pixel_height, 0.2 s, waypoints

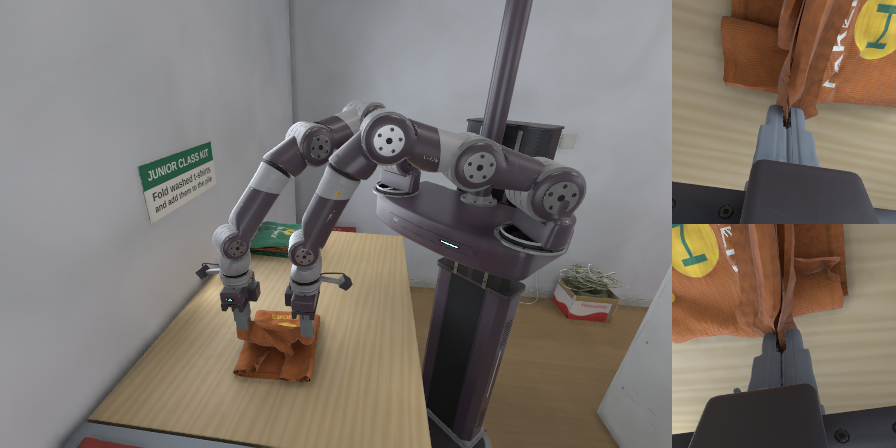R -214 541 623, 1 100 3, -8 3 -100, 5. L -57 541 603, 1 100 4, 9 -4 100, 4. Base. Camera 647, 1 40 91, 100 -2 0

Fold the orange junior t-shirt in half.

R242332087501500500499 L306339086502500500496 B500500500
